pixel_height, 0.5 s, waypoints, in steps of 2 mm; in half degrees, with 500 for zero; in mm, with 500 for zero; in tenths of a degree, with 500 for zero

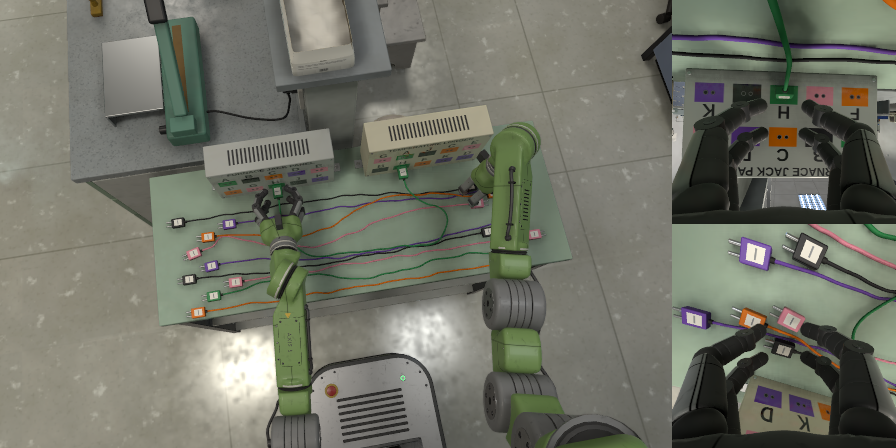R 356 1116 378, 2 100 -2, -84 0 -54, 36, tips 18 -26 147, 18 26 147, -18 27 147, -18 -27 146. L -138 1089 350, -16 46 87, -98 0 -19, 36, tips 18 26 147, 18 -26 147, -18 -26 146, -18 26 147. Base. Camera 2014, 0 97 25, 100 0 0

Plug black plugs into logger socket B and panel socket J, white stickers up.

R482186462528525514501t500500500i500501500m500499500r500499500 L267211468480477494501i500500500m500500501r500500500 B500501500
